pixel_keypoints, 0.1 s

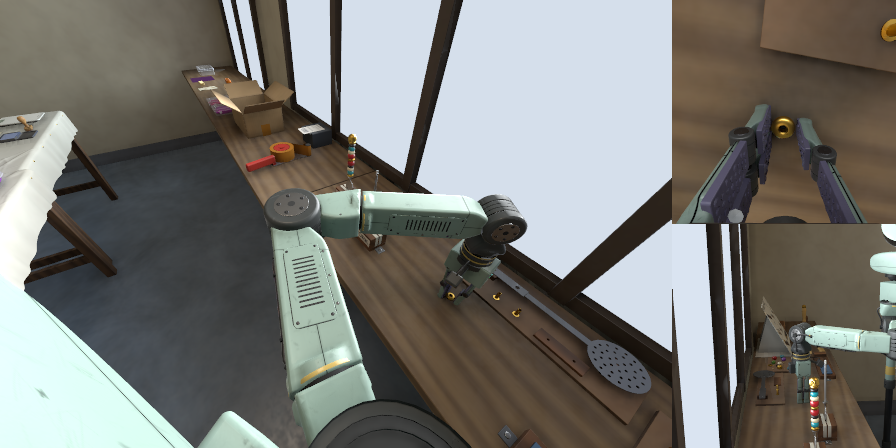R 287 172 606, 0 73 68, 65 52 -56, 23. Base. Camera 1337, 0 -73 -68

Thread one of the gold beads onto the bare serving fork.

R633557500608594496621609504
